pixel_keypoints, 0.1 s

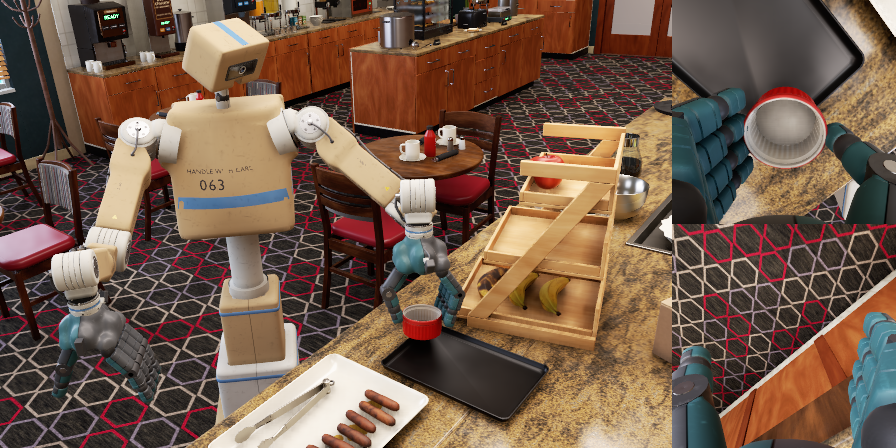R -478 328 1302, 6 91 41, 100 -9 4, 156, tips 0 -96 181, 43 93 184, 14 93 184, -14 93 184, -43 93 184. L 192 194 1407, 7 95 29, -99 9 -6, 80, tips 0 56 180, 43 -50 184, 14 -50 184, -14 -50 184, -43 -50 184. Camera 1915, -6 -91 -41

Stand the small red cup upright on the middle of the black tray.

R258662500228740500313728500 L595567469580649465616638473t500486499i500506499m500507500r500506500l500505500
